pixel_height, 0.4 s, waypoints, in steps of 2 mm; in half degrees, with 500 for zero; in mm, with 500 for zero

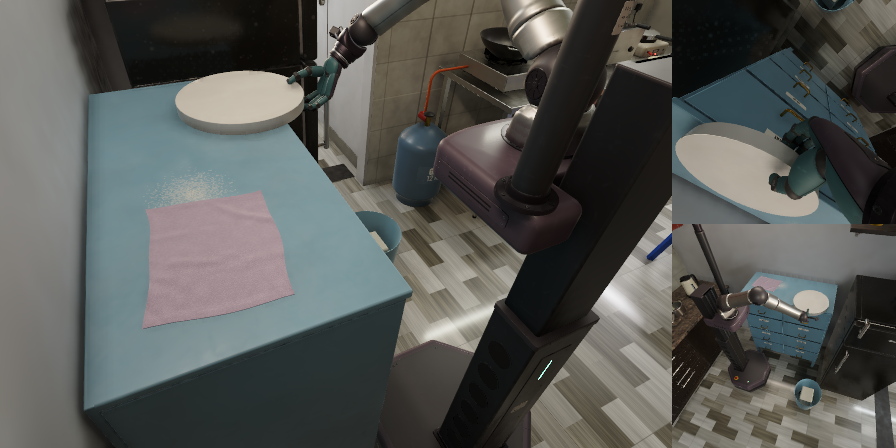R -103 442 1036, -90 13 -41, 11 99 7, 40, tips 15 19 124, 21 74 125, 4 74 125, -12 75 122, -27 76 109. Camera 1575, 1 66 75, 100 -2 0

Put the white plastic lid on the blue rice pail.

R284090569488501540487t500506500i500493500m500492500r500492500l500492500
